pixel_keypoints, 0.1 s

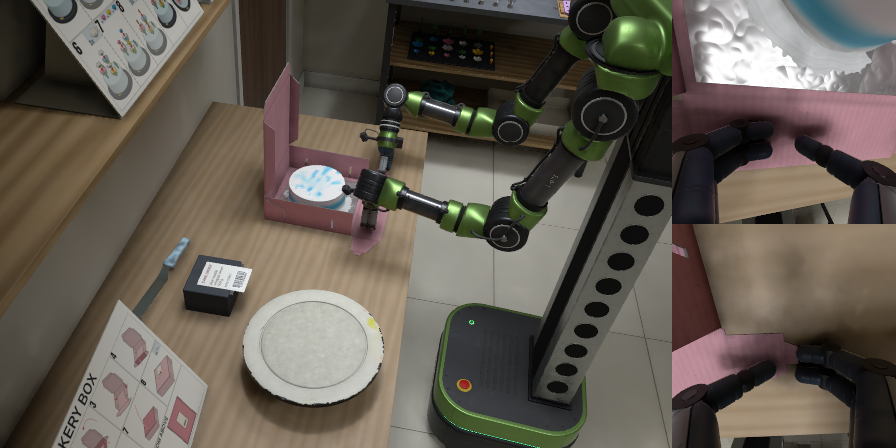R 146 -158 1992, -6 76 65, 21 -63 75, 18, tips 0 -16 128, 12 20 131, -12 17 131. L 99 -17 1827, -2 59 81, 22 -78 58, 20, tips 0 19 129, 12 -18 131, -12 -18 131. Base. Camera 1221, 5 -74 -68

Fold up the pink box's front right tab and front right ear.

R549377497544431498547417501t500495503i500497500m500500500 L536455504535484505532504503t500500500i500492505m500492506 B500500500
